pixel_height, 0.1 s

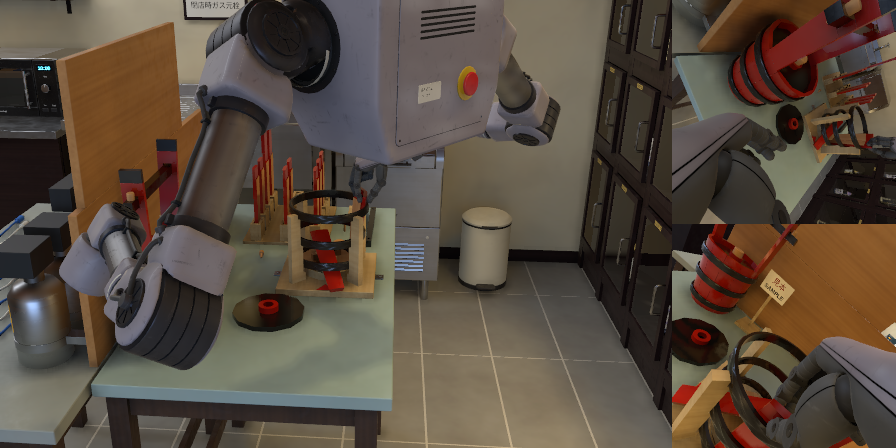R 70 584 1669, -17 98 4, -99 -17 -1, 6, tips 15 34 124, 21 56 126, 5 55 126, -12 43 55, -28 40 51. L -229 509 1109, 87 8 49, 41 -67 -62, 96, tips 15 12 123, 26 -105 124, 5 -106 125, -16 -106 122, -40 -102 103. Base. Camera 795, 0 37 93, 100 0 0

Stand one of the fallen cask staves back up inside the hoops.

R364196211499500500499t500501500i500499499m500500499r500499501l500500500 L200263287t500500500i500500500m500500500 B500500500
